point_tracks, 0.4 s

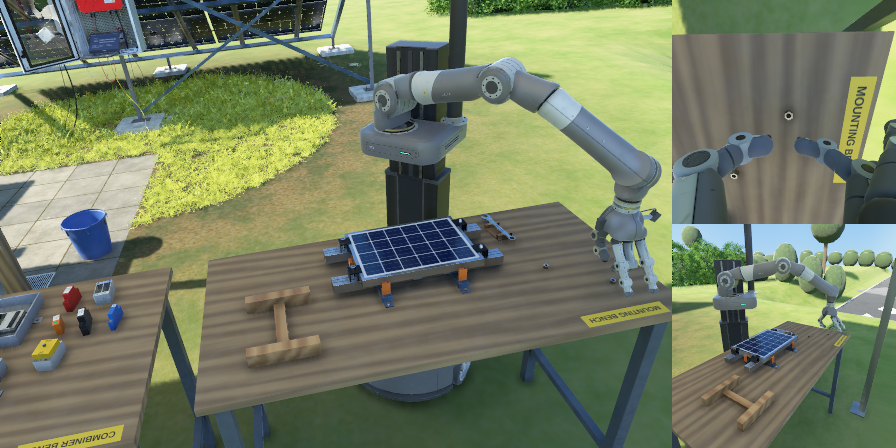R 734 109 1276, 7 85 52, 11 51 -85, 25, tips 0 -25 157, 30 125 157, 0 23 160, -30 122 160. Base. Camera 869, -9 -85 -51
0: (619.2, 225.7, 1.213)
1: (603.7, 258.9, 1.295)
2: (613.8, 268.6, 1.256)
3: (0.000, -0.025, 0.157)
4: (0.030, 0.125, 0.157)
5: (0.000, 0.023, 0.160)
6: (-0.030, 0.122, 0.160)
base: (0.000, 0.000, 0.000)

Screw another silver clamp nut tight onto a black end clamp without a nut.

0: (625.7, 227.6, 1.212)
1: (609.9, 261.0, 1.292)
2: (620.8, 270.6, 1.254)
4: (0.030, 0.124, 0.157)
6: (-0.030, 0.125, 0.156)
